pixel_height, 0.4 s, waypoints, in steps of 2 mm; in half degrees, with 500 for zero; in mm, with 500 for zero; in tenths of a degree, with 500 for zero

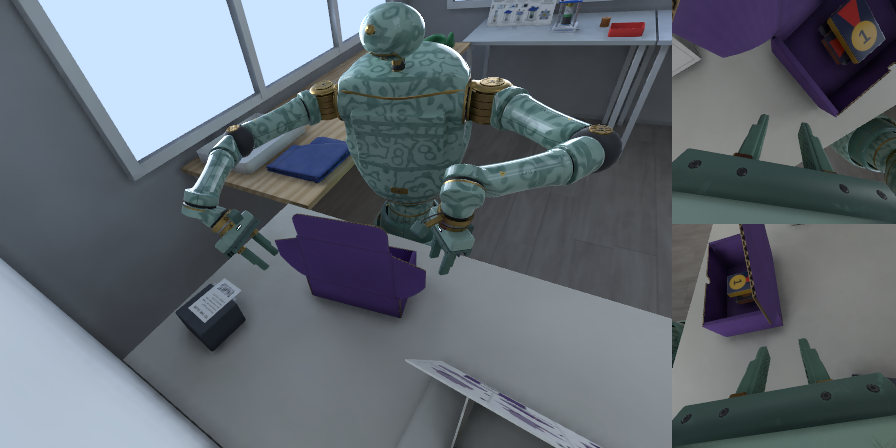R -266 596 590, 61 76 -23, -37 1 -93, 40. L 145 601 525, -17 99 2, -20 -6 98, 40. Base. Camera 1508, -10 65 75, 99 15 0

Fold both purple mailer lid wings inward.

R267257456 L445270460498534506500
